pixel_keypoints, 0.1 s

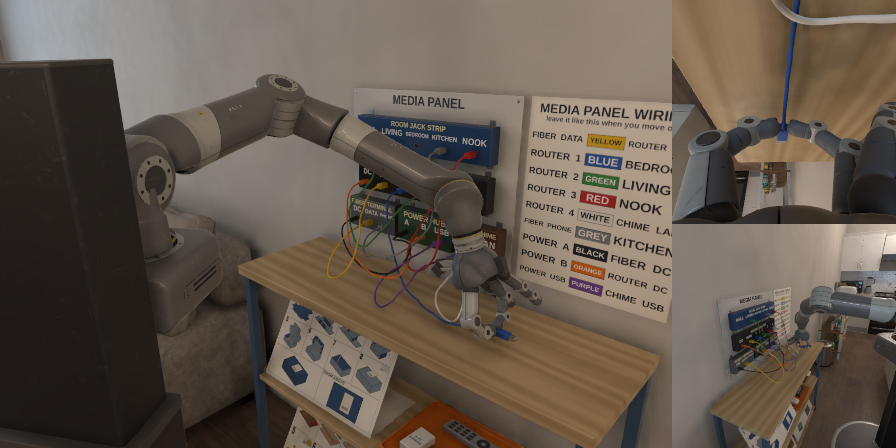R 316 212 1031, 30 95 11, 70 -30 64, 8, tips 0 -17 158, 30 122 159, 0 14 160, -30 125 156. Base. Camera 582, -3 -95 -33

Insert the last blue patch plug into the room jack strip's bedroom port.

R637571495651659498656653493t500508495i500505495m500488493r500501499 B500500500
